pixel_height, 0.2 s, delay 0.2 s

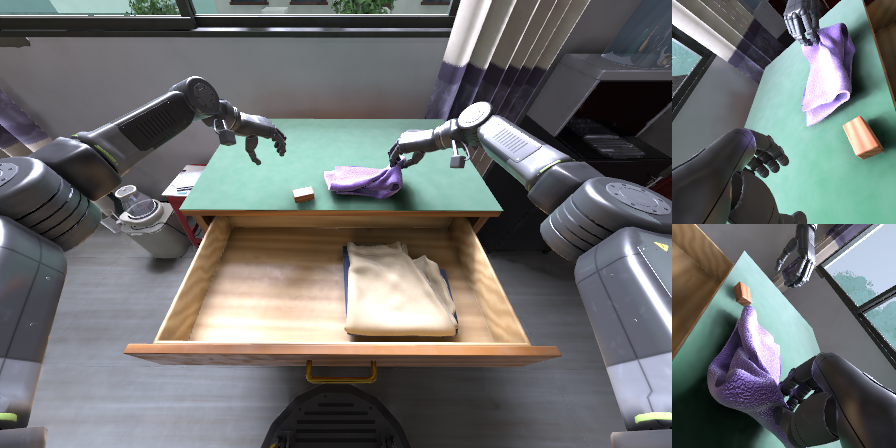R 190 403 570, -14 94 30, -93 -23 29, 0, tips 16 44 121, 23 60 126, 3 59 126, -12 54 123, -27 54 109. L -191 364 564, -2 98 22, -84 10 -54, 54, tips 15 -12 124, 21 -82 125, 4 -82 125, -13 -82 121, -27 -84 109. Base. Head 0 39. Camera 630, 0 76 65, 100 0 0

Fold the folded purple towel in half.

R399174193502500504499t505534479i496474488m502485493r500499499l500500500 L268155266500500500499t500500500i500501500m500500500r500501500l500500500 B500500500
